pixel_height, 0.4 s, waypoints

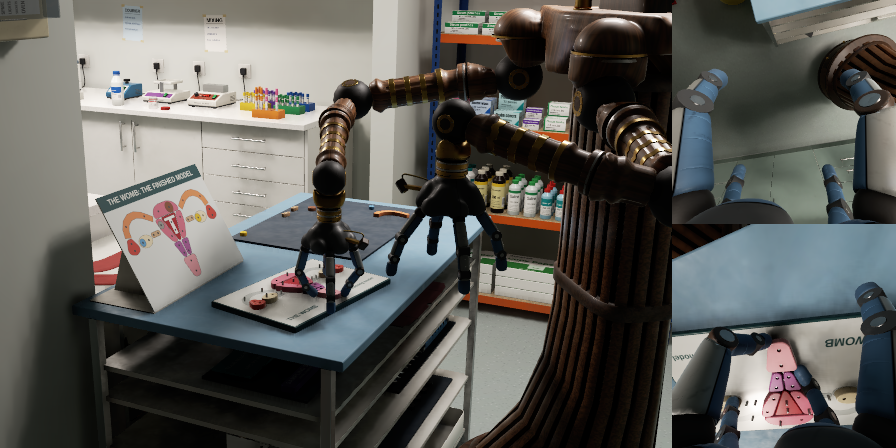R -11 740 1913, 0 100 1, -100 0 -5, 54, tips 0 -37 179, 126 0 172, 0 36 178, -127 0 172. L 221 540 1534, 0 100 0, -16 0 99, 195, tips 0 110 179, 110 0 179, 0 -110 179, -110 0 179. Base. Camera 774, 0 29 96, 100 -1 0

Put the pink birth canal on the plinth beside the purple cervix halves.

R328289034500500500502t500499500i500500500m500501500r500501500 L446264234500498500500 B501500500
